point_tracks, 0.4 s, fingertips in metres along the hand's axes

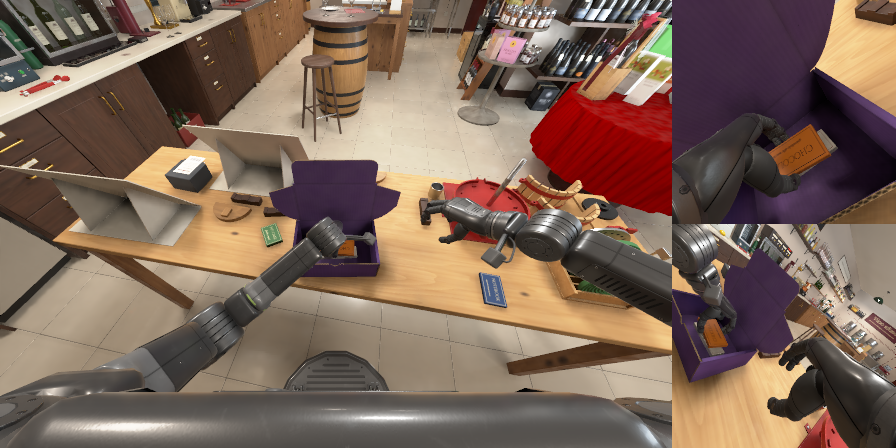R 256 11 580, -20 36 91, -53 -82 21, 51, tips 15 14 124, 24 80 126, 6 80 125, -10 40 66, -21 39 60. L -2 70 726, 0 62 78, -5 78 -62, 51, tips 15 -13 124, 23 -79 125, 7 -79 125, -10 -42 56, -22 -42 51. Base. Head 0 52. Camera 1463, 0 -62 -78
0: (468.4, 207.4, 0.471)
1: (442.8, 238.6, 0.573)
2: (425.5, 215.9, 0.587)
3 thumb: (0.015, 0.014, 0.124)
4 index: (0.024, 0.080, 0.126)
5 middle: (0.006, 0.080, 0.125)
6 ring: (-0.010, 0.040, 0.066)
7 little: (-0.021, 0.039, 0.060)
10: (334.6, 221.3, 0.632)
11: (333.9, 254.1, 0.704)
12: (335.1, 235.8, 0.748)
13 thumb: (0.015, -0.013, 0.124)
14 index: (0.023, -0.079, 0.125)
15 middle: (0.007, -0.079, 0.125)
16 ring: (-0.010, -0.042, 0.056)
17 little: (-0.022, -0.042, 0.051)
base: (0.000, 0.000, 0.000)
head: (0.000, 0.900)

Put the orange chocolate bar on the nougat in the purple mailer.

0: (468.5, 207.4, 0.471)
1: (442.9, 238.7, 0.573)
2: (425.5, 215.9, 0.588)
3 thumb: (0.015, 0.013, 0.124)
10: (334.5, 224.0, 0.642)
11: (334.0, 254.0, 0.719)
12: (334.9, 239.6, 0.753)
13 thumb: (0.015, -0.025, 0.123)
14 index: (0.023, -0.073, 0.125)
15 middle: (0.007, -0.074, 0.124)
16 ring: (-0.010, -0.042, 0.057)
